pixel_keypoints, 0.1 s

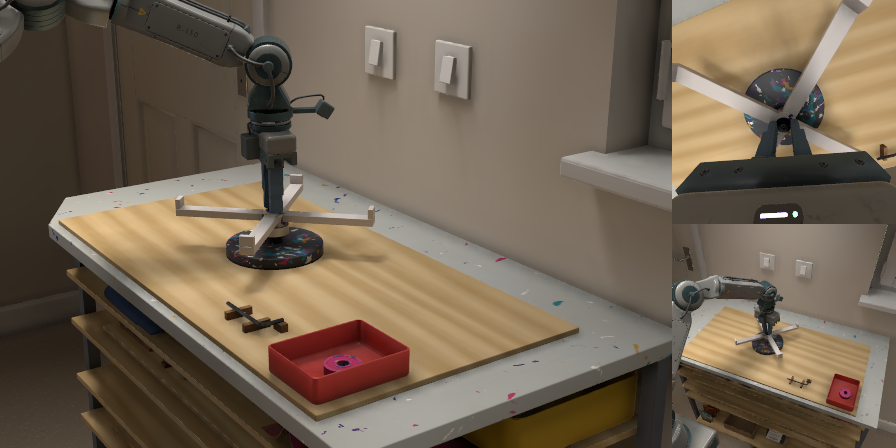R -99 -34 1654, 1 94 33, 36 30 -88, 19. Camera 599, -1 -95 -33

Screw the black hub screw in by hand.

R435354500428461497445469503
